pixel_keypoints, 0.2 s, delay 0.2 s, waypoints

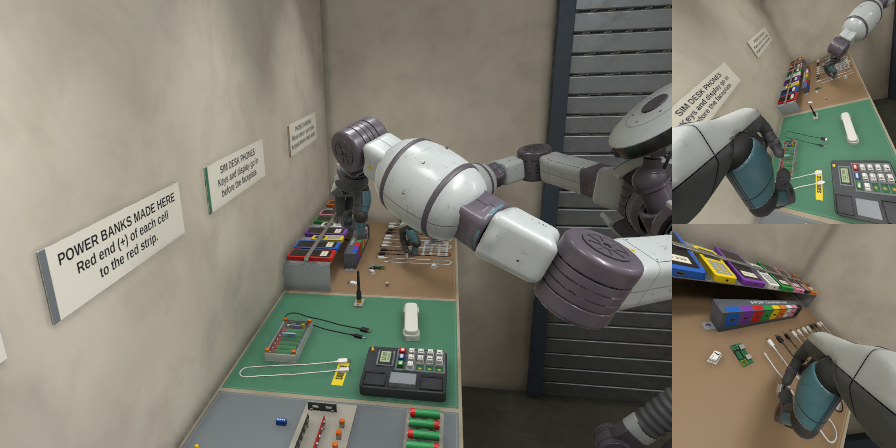R 266 110 1929, 4 95 32, -27 -29 92, 0, tips 24 42 133, 27 71 135, 9 55 79. L 38 27 1168, 4 95 31, 31 28 -91, 10, tips 24 -37 133, 26 -80 136, 9 -55 93. Base. Camera 773, -4 -95 -31

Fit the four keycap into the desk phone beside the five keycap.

R573505435575555438573555433t501505498i500496498m500500500 L515437500t500500500i500500500m500500500 B500500500
